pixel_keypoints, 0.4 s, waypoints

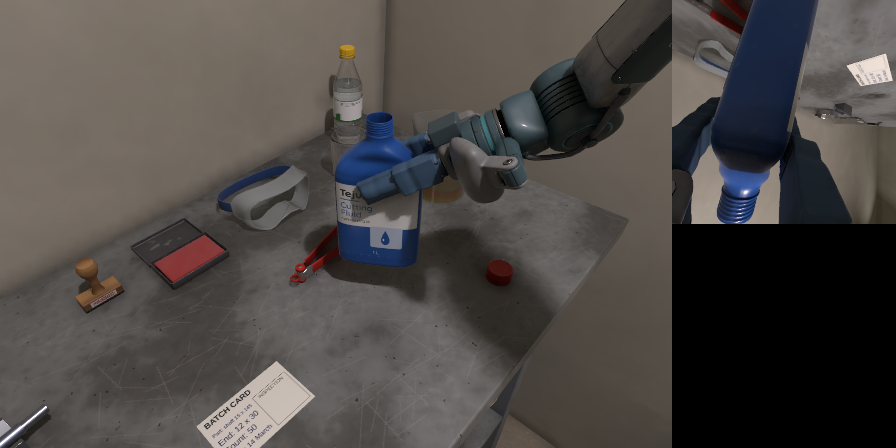R 45 -45 606, -84 32 43, -18 58 -80, 63. Camera 548, -3 -77 -63

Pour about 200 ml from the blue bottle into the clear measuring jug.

R621439495535470483531521495
